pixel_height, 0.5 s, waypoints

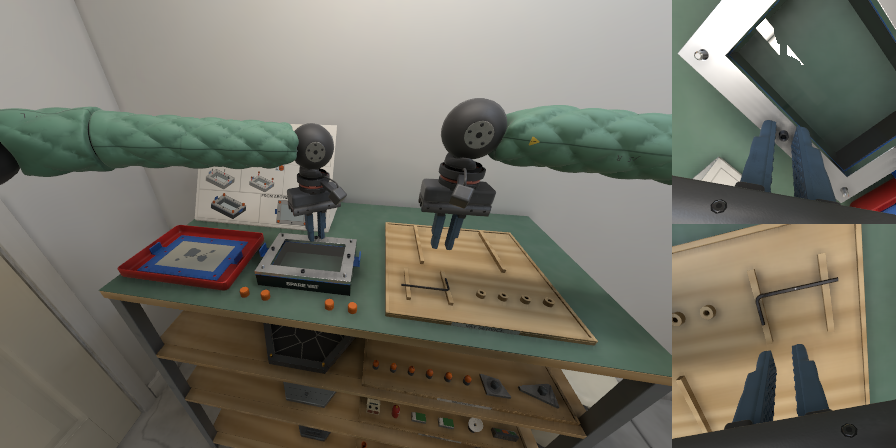R 209 277 394, 0 100 -1, -99 0 15, 16. L -49 326 496, 0 100 0, -90 0 -43, 16. Base. Camera 379, 0 51 86, 100 0 0

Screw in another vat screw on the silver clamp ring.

R441241103 L315233054500389500484 B500500500
